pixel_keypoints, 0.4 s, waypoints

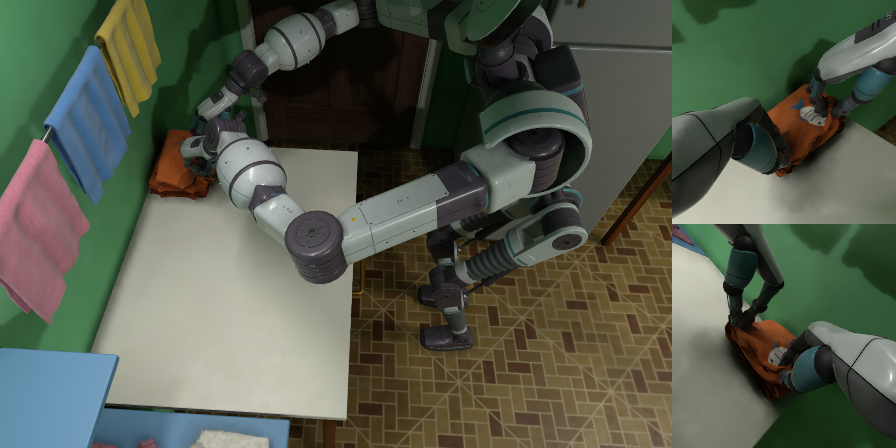R -389 -271 1564, -22 66 72, -85 24 -47, 2, tips 23 61 151, 30 82 154, 6 86 154. L -382 -165 1468, 0 47 88, 96 24 -12, 0, tips 19 -50 153, 28 -61 154, 6 -62 154. Base. Camera 1963, 1 -59 -81

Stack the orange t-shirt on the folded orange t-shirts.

R378323500379371498375371501t502518491i500486496m500494498 L360380499374418499368416499t506472488i501518492m501508496
